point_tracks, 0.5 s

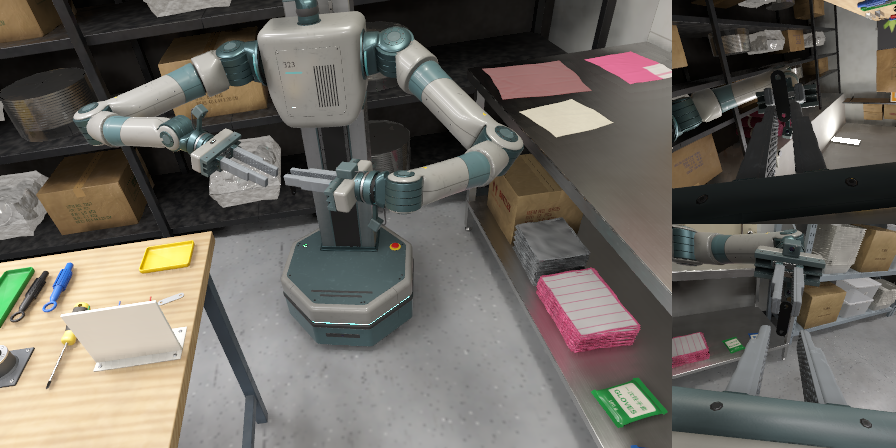R -156 -110 1031, 88 42 -23, -46 60 -66, 32. L -94 -104 996, -87 -16 46, -46 60 -66, 15. Base. Camera 736, -12 -77 -63
0: (223.6, 154.3, 1.059)
1: (273.0, 168.7, 1.048)
2: (260.3, 180.7, 1.014)
10: (340.2, 182.6, 0.941)
11: (288.2, 180.2, 0.984)
12: (296.5, 171.7, 1.007)
base: (0.000, 0.000, 0.000)

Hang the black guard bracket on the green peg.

0: (244.3, 164.8, 1.048)
1: (293.8, 179.8, 1.034)
2: (283.3, 190.8, 1.005)
10: (340.4, 183.1, 0.940)
11: (290.1, 178.8, 0.989)
12: (294.8, 174.0, 1.002)
